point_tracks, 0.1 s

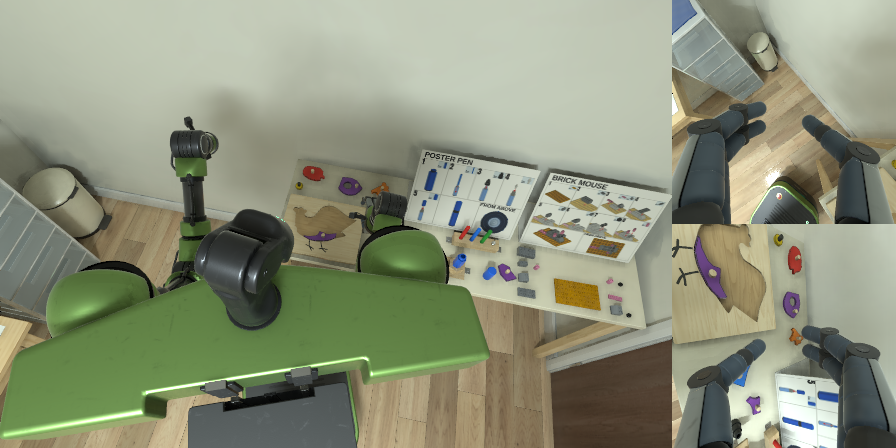R 98 -41 1366, -19 -26 95, 17 -96 -23, 40, tips 0 -29 145, 12 28 147, -12 28 147. L -447 -215 1245, -58 5 81, 73 -40 55, 39, tips 0 29 145, 12 -27 146, -12 -27 146. Base. Camera 2176, 4 -47 -88
0: (374.4, 219.8, 1.252)
1: (362.6, 219.2, 1.373)
2: (365.8, 202.1, 1.359)
3: (0.000, -0.029, 0.145)
4: (0.012, 0.028, 0.147)
5: (-0.012, 0.028, 0.147)
10: (201.2, 144.3, 1.148)
11: (197.6, 149.7, 1.261)
12: (179.6, 155.6, 1.229)
13: (0.000, 0.029, 0.145)
14: (0.012, -0.027, 0.146)
15: (-0.012, -0.027, 0.146)
base: (0.000, 0.000, 0.000)

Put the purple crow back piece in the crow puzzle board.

0: (382.4, 220.1, 1.248)
1: (369.7, 218.3, 1.368)
2: (376.5, 202.0, 1.356)
4: (0.012, 0.027, 0.147)
10: (201.2, 144.3, 1.148)
11: (197.5, 149.7, 1.262)
12: (179.5, 155.6, 1.229)
